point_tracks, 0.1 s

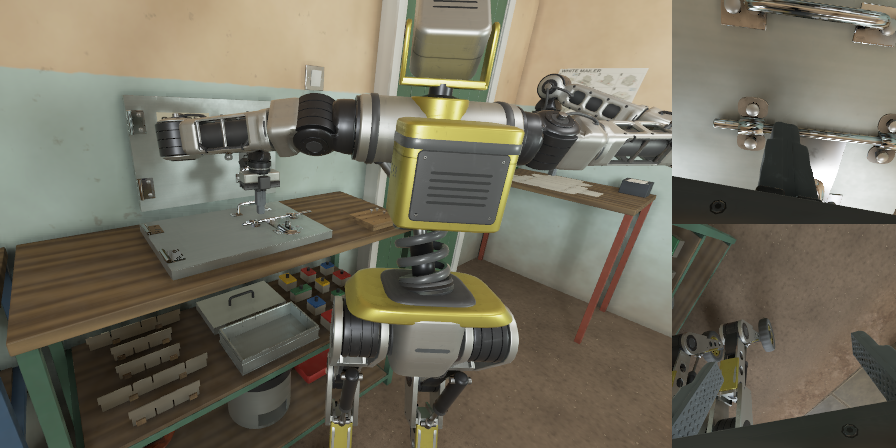R 534 -149 913, -6 93 36, 100 5 4, 110. L -235 -45 1038, -6 93 36, 83 -16 53, 0. Base. Camera 415, 6 -93 -36
0: (542.9, 123.2, 0.869)
1: (507.0, 167.3, 0.910)
2: (553.3, 170.1, 0.915)
10: (258.7, 170.6, 0.994)
11: (262.7, 208.2, 1.043)
12: (256.6, 209.1, 1.033)
base: (0.000, 0.000, 0.000)

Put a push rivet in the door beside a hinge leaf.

0: (542.7, 123.3, 0.869)
1: (506.8, 167.4, 0.911)
2: (553.1, 170.2, 0.916)
10: (280.3, 169.7, 1.011)
11: (286.2, 206.7, 1.062)
12: (274.4, 207.5, 1.048)
